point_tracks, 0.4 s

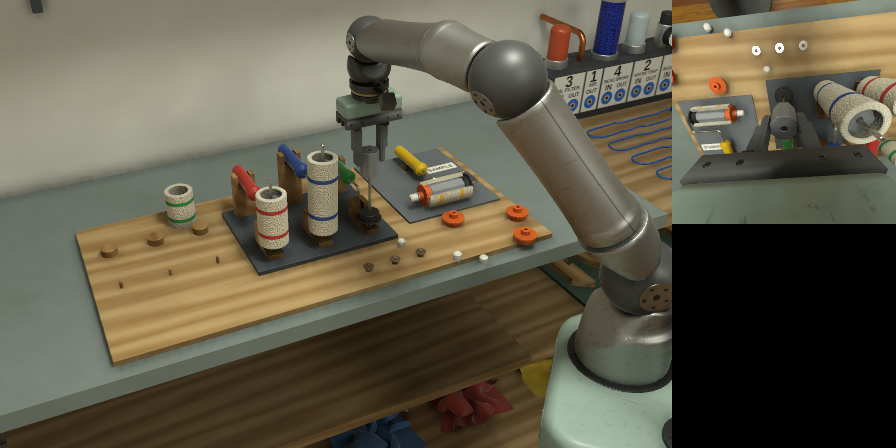R 62 -126 1382, 3 84 54, -91 24 -33, 36. Base. Camera 825, -1 -84 -54
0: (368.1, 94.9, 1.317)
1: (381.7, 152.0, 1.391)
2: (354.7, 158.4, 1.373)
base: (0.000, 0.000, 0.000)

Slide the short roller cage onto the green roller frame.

0: (368.5, 104.0, 1.326)
1: (380.3, 160.7, 1.399)
2: (356.8, 166.3, 1.383)
